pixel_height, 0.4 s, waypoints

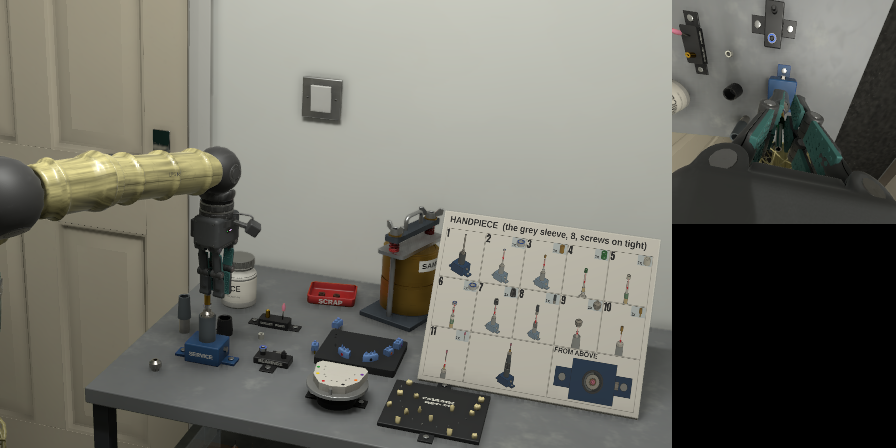R -194 733 1665, -1 100 0, -43 0 -90, 12. Base. Camera 896, 2 34 94, 100 -5 0

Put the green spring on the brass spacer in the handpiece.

R215285160500500500511 B500500500
